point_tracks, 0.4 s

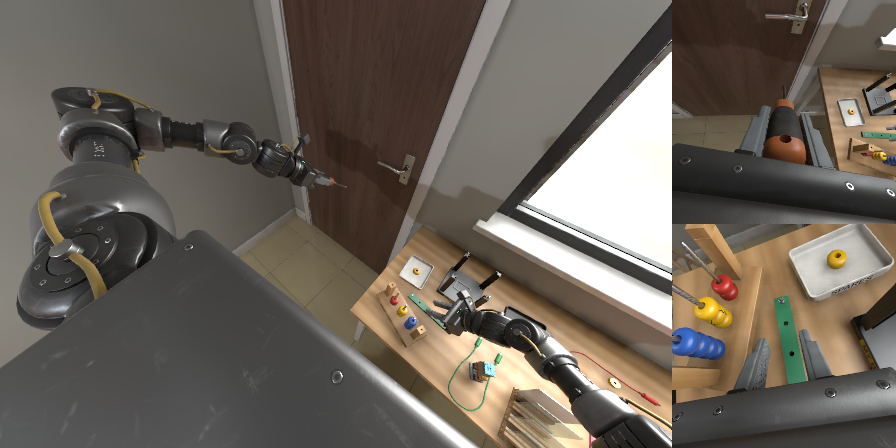R 347 299 798, -45 5 89, 75 -51 41, 35. L -41 -150 738, 61 8 79, 56 65 -51, 32. Base. Camera 869, 0 -62 -79
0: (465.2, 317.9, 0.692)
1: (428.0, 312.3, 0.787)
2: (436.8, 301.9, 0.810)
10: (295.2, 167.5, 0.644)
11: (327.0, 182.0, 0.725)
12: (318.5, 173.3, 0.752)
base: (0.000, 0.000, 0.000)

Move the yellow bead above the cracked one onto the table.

0: (461.5, 308.6, 0.621)
1: (423.5, 305.1, 0.722)
2: (434.6, 295.3, 0.742)
10: (295.1, 167.5, 0.644)
11: (324.2, 179.2, 0.733)
12: (320.9, 175.9, 0.743)
